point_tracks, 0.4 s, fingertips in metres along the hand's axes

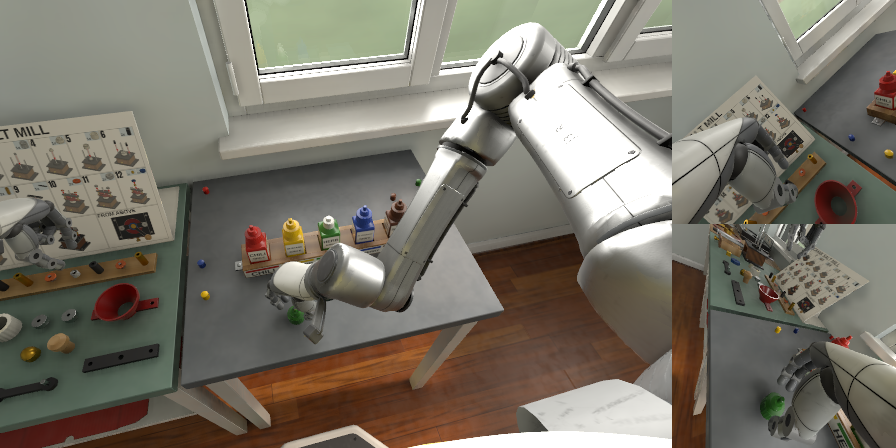R -83 167 656, 0 63 78, -85 -41 33, 43, tips 14 21 134, 25 81 135, 7 80 136, -11 43 71. L -462 48 559, 0 63 78, 2 78 -63, 13, tips 15 -30 134, 17 -71 135, 7 -47 81, -11 -44 72. Base. Head -13 51. Camera 658, 0 -63 -78
0: (286.3, 276.9, 0.563)
1: (306.4, 315.2, 0.646)
2: (280.7, 299.5, 0.667)
3 thumb: (0.014, 0.021, 0.134)
4 index: (0.025, 0.081, 0.135)
5 middle: (0.007, 0.080, 0.136)
6 ring: (-0.011, 0.043, 0.071)
10: (7.6, 203.8, 0.465)
11: (57.4, 259.6, 0.549)
12: (67.1, 243.5, 0.569)
13 thumb: (0.015, -0.030, 0.134)
14 index: (0.017, -0.071, 0.135)
15 middle: (0.007, -0.047, 0.081)
16 ring: (-0.011, -0.044, 0.072)
base: (0.000, 0.000, 0.000)
head: (-0.229, 0.890)

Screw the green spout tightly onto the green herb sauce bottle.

0: (287.7, 283.3, 0.580)
1: (305.7, 319.1, 0.664)
2: (283.2, 305.2, 0.682)
3 thumb: (0.014, 0.027, 0.133)
4 index: (0.025, 0.077, 0.135)
5 middle: (0.007, 0.077, 0.134)
6 ring: (-0.011, 0.043, 0.070)
10: (6.8, 203.9, 0.465)
11: (56.8, 259.7, 0.548)
12: (66.6, 243.5, 0.569)
14 index: (0.016, -0.071, 0.136)
base: (0.000, 0.000, -0.001)
